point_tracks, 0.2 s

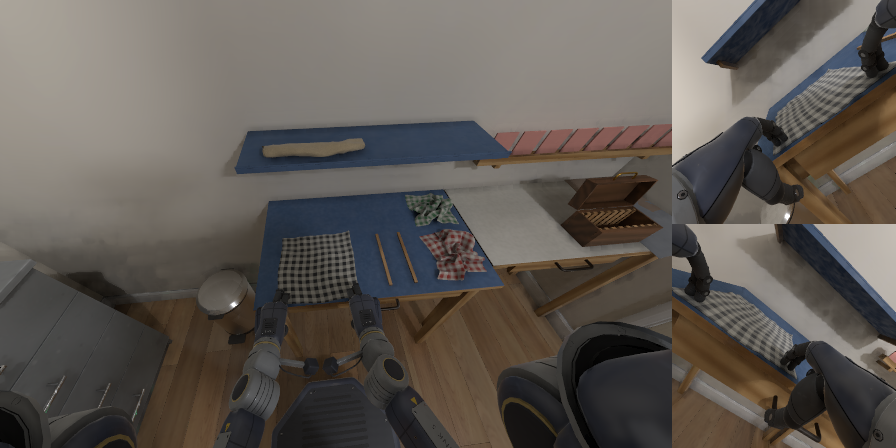R 52 241 650, -6 25 97, -13 -96 24, 70, tips 15 5 124, 24 90 125, 6 89 125, -10 40 66, -21 39 60. L -146 253 640, -3 24 97, 5 97 -24, 69, tips 15 -5 125, 24 -89 125, 6 -89 125, -10 -40 66, -21 -39 60. Base. Head -6 49. Camera 1443, 0 -66 -75
0: (360.1, 311.6, 0.534)
1: (355.3, 322.5, 0.640)
2: (350.8, 290.1, 0.661)
3: (0.015, 0.005, 0.124)
4: (0.024, 0.090, 0.125)
5: (0.006, 0.089, 0.125)
6: (-0.010, 0.040, 0.066)
7: (-0.021, 0.039, 0.060)
10: (274.1, 319.1, 0.524)
11: (283.8, 328.5, 0.630)
12: (283.9, 295.2, 0.651)
13: (0.015, -0.005, 0.125)
14: (0.024, -0.089, 0.125)
15: (0.006, -0.089, 0.125)
16: (-0.010, -0.040, 0.066)
17: (-0.021, -0.039, 0.060)
base: (0.000, 0.000, 0.000)
head: (-0.099, 0.850)

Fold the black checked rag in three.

0: (360.0, 311.6, 0.534)
1: (355.3, 322.4, 0.640)
2: (350.9, 290.1, 0.661)
5: (0.007, 0.089, 0.125)
10: (274.2, 319.0, 0.524)
11: (283.9, 328.4, 0.630)
12: (284.0, 295.3, 0.651)
13: (0.015, -0.004, 0.125)
14: (0.024, -0.088, 0.126)
15: (0.006, -0.087, 0.125)
head: (-0.101, 0.850)
